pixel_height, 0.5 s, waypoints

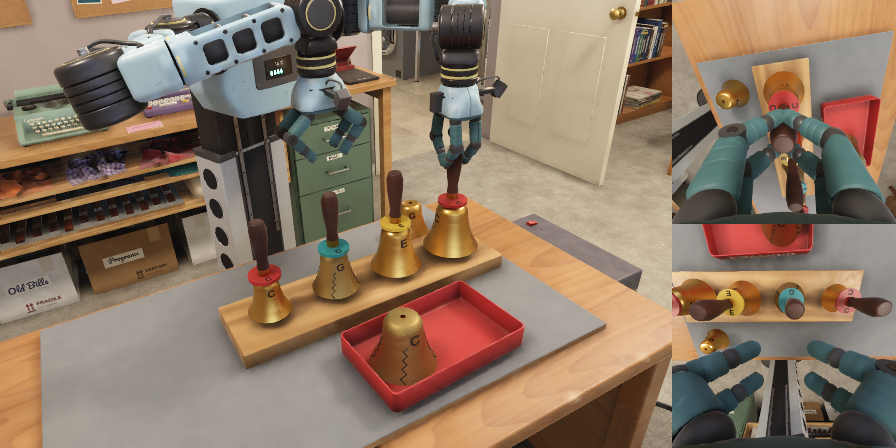R -40 317 784, 0 100 0, -89 0 -46, 41, tips 19 -28 113, 19 29 113, -19 28 113, -19 -29 113. L 187 364 856, 0 100 0, 32 0 -95, 0, tips 19 4 130, 19 -5 131, -19 -4 130, -19 5 130. Base. Camera 599, -3 49 87, 100 6 0

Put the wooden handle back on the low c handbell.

R323156282500500500499t500500500i500500499m500500499r500501499 L453158233500642500500t499470477i500542460m500541462r500459462 B500500500
